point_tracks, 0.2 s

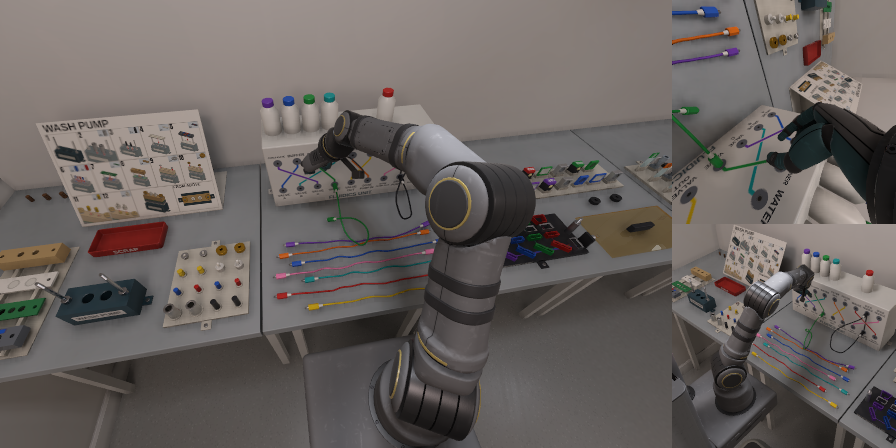R -46 -146 746, 10 1 99, -97 23 10, 12, tips 12 22 104, 13 57 106, 6 37 62. Base. Head -10 51. Camera 675, 0 -63 -78
0: (309.3, 157.7, 0.626)
1: (323.7, 167.3, 0.744)
2: (312.2, 170.2, 0.747)
3: (0.012, 0.022, 0.104)
4: (0.013, 0.057, 0.106)
5: (0.006, 0.037, 0.062)
base: (0.000, 0.000, 0.000)
head: (-0.174, 0.889)

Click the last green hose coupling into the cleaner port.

0: (311.0, 162.5, 0.634)
1: (327.6, 177.3, 0.749)
2: (316.1, 177.2, 0.754)
4: (0.013, 0.057, 0.105)
